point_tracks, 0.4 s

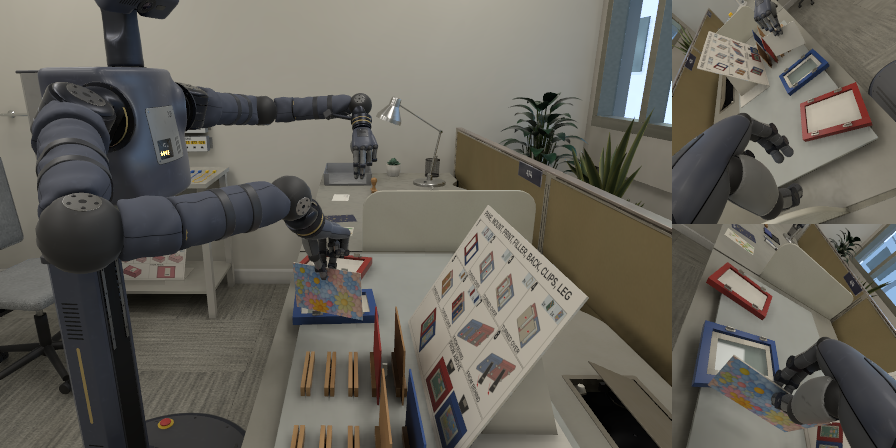R -22 94 942, 11 91 39, 43 -40 81, 0, tips 15 42 124, 24 54 125, 7 53 125, -10 43 56, -22 42 51. L 68 -155 1454, 1 96 29, -5 -29 96, 32, tips 15 -23 124, 24 -70 125, 7 -71 126, -10 -40 66, -21 -39 59. Base. Camera 541, -1 -96 -29
0: (316.0, 214.4, 0.896)
1: (321.3, 273.1, 0.934)
2: (325.9, 268.2, 0.951)
3: (0.015, 0.042, 0.124)
4: (0.024, 0.054, 0.125)
5: (0.007, 0.053, 0.125)
6: (-0.010, 0.043, 0.056)
7: (-0.022, 0.042, 0.051)
10: (357.6, 131.9, 1.420)
11: (356.6, 170.4, 1.479)
12: (358.3, 173.6, 1.429)
13: (0.015, -0.023, 0.124)
14: (0.024, -0.070, 0.125)
15: (0.007, -0.071, 0.126)
16: (-0.010, -0.040, 0.066)
17: (-0.021, -0.039, 0.059)
base: (0.000, 0.000, 0.000)

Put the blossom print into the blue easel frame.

0: (323.9, 202.7, 0.976)
1: (328.5, 256.4, 1.019)
2: (330.0, 251.8, 1.036)
3: (0.017, 0.062, 0.116)
4: (0.022, 0.045, 0.122)
5: (0.005, 0.043, 0.120)
6: (-0.010, 0.042, 0.056)
7: (-0.021, 0.041, 0.051)
10: (357.6, 132.0, 1.420)
11: (356.6, 170.4, 1.480)
12: (358.3, 173.6, 1.430)
